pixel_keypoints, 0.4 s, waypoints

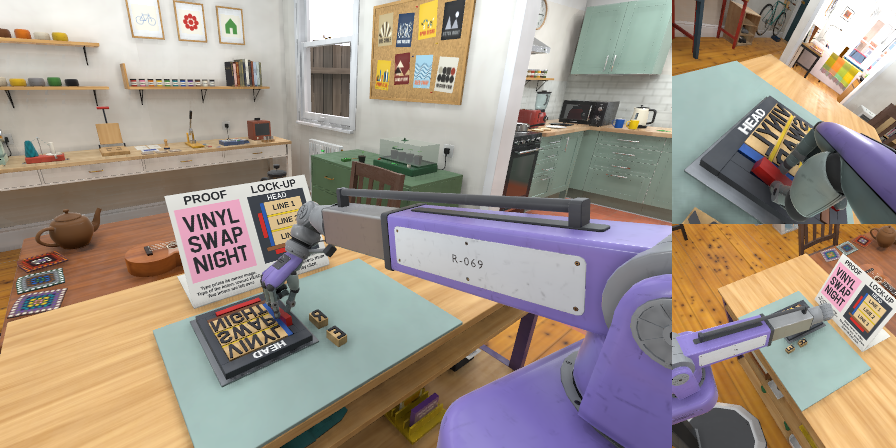R -124 204 817, 5 95 30, -82 21 -54, 0, tips 15 38 121, 16 63 122, 7 33 77, -8 29 69, -17 30 59. Base. Camera 550, 1 -92 -38

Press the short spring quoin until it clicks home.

R443558485451623500441629495t501513495i502486496m500499495r500500495l500501498 B500500500
